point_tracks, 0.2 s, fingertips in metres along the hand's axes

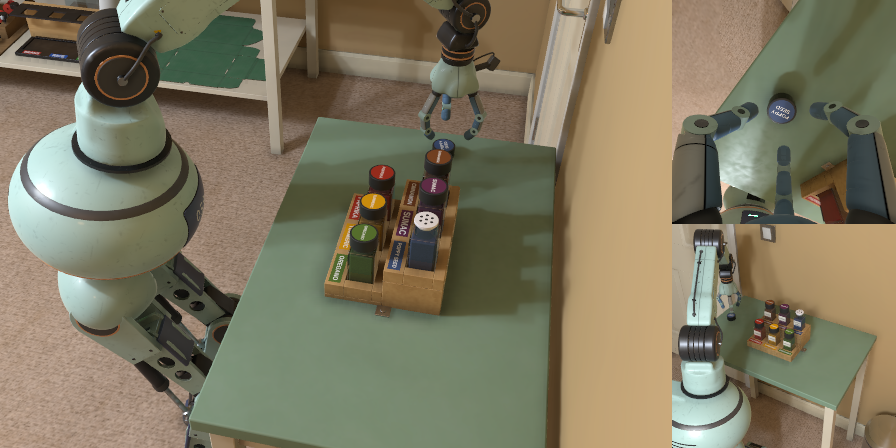R 220 -191 1533, -1 75 66, 1 66 -75, 67, tips 0 -41 147, 36 21 147, -36 20 147. Base. Camera 954, 0 -74 -67
0: (454.4, 71.5, 1.453)
1: (445.1, 112.9, 1.566)
2: (450.1, 138.2, 1.501)
3 thumb: (0.000, -0.041, 0.147)
4 index: (0.036, 0.021, 0.147)
5 middle: (-0.036, 0.020, 0.147)
base: (0.000, 0.000, 0.000)

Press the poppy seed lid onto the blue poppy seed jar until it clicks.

0: (453.2, 75.9, 1.459)
1: (445.1, 116.4, 1.571)
2: (448.9, 142.1, 1.507)
3 thumb: (0.000, -0.042, 0.146)
5 middle: (-0.036, 0.021, 0.147)
